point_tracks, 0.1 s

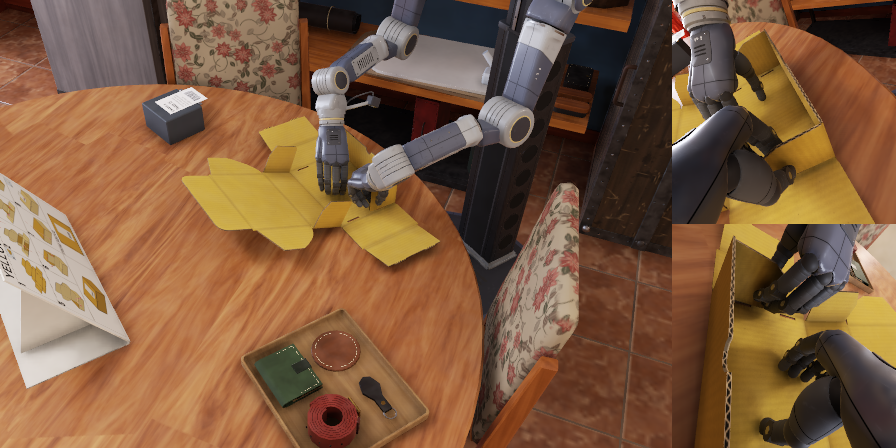R 6 -105 1613, -3 74 68, 8 68 -73, 56, tips 15 11 124, 21 82 126, 5 81 125, -13 84 122, -27 86 109. L 95 -55 1536, 16 64 75, 55 58 -60, 0, tips 15 -43 122, 19 -55 124, 5 -56 124, -12 -53 120, -28 -54 109. Base. Camera 1038, 2 -73 -68
0: (338.8, 139.3, 1.532)
1: (336.2, 170.2, 1.641)
2: (338.7, 189.8, 1.585)
3: (0.015, 0.011, 0.124)
4: (0.021, 0.082, 0.126)
5: (0.005, 0.081, 0.125)
6: (-0.013, 0.084, 0.122)
7: (-0.027, 0.086, 0.109)
10: (370.1, 162.3, 1.445)
11: (378.8, 201.4, 1.530)
12: (373.7, 196.6, 1.542)
13: (0.015, -0.043, 0.122)
14: (0.019, -0.055, 0.124)
15: (0.005, -0.056, 0.124)
16: (-0.012, -0.053, 0.120)
17: (-0.028, -0.054, 0.109)
base: (0.000, 0.000, 0.000)

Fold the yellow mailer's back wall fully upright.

0: (339.0, 143.2, 1.541)
1: (336.4, 172.3, 1.652)
2: (338.9, 193.0, 1.596)
3: (0.016, 0.010, 0.124)
4: (0.021, 0.083, 0.126)
5: (0.004, 0.081, 0.126)
6: (-0.012, 0.084, 0.122)
10: (369.9, 163.6, 1.448)
11: (378.5, 202.8, 1.532)
12: (373.4, 198.0, 1.544)
13: (0.018, -0.064, 0.112)
14: (0.020, -0.041, 0.118)
15: (0.005, -0.049, 0.120)
17: (-0.027, -0.055, 0.109)
